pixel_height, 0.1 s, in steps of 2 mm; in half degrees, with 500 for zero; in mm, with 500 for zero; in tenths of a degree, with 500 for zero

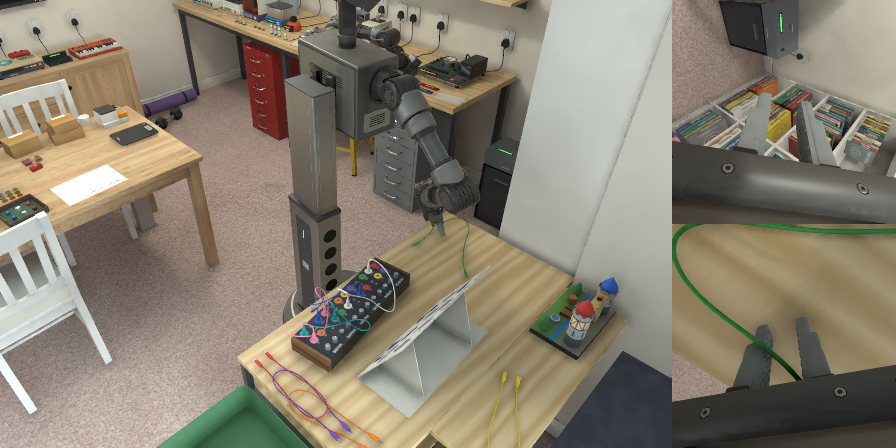R 395 1289 1589, 38 93 -3, -4 -2 -100, 24. L 375 959 2310, 65 64 40, 62 -76 21, 25. Base. Camera 2115, -1 62 79, 100 2 0

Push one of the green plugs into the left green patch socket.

R443230415 L419076578500500500500 B500500500
